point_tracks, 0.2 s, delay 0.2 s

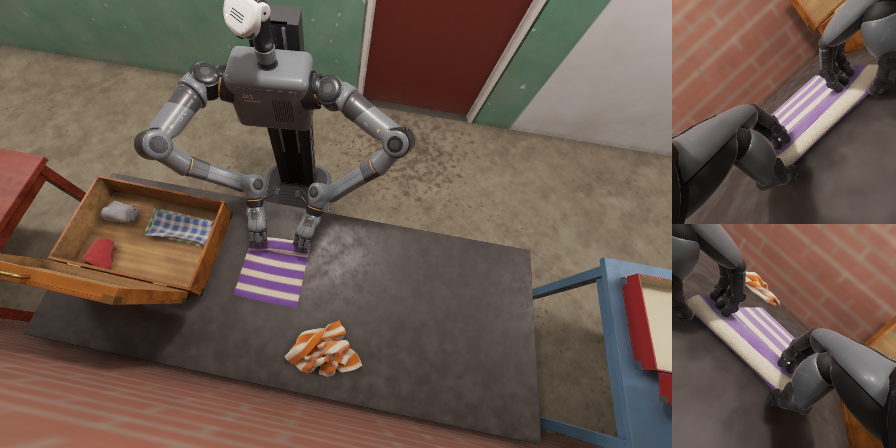R -293 52 1284, 0 66 75, 7 75 -66, 35, tips 17 21 123, 26 73 124, 6 72 124, -15 73 121. L -138 72 1279, -13 64 76, 34 -69 64, 35, tips 17 -21 123, 26 -72 125, 6 -73 124, -15 -73 121. Base. Camera 1999, 3 -39 -92
0: (257.6, 215.8, 1.194)
1: (263.7, 230.7, 1.302)
2: (262.6, 241.1, 1.266)
3: (0.017, 0.021, 0.123)
4: (0.026, 0.073, 0.124)
5: (0.006, 0.072, 0.124)
6: (-0.015, 0.073, 0.121)
10: (302.7, 221.6, 1.188)
11: (303.8, 235.8, 1.296)
12: (298.3, 245.6, 1.261)
13: (0.017, -0.021, 0.123)
14: (0.026, -0.072, 0.125)
15: (0.006, -0.073, 0.124)
16: (-0.015, -0.073, 0.121)
base: (0.000, 0.000, 0.000)

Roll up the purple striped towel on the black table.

0: (258.2, 216.9, 1.203)
1: (264.1, 231.6, 1.311)
2: (263.1, 241.9, 1.275)
10: (302.7, 222.6, 1.197)
11: (303.8, 236.6, 1.306)
12: (298.3, 246.4, 1.271)
13: (0.016, -0.021, 0.123)
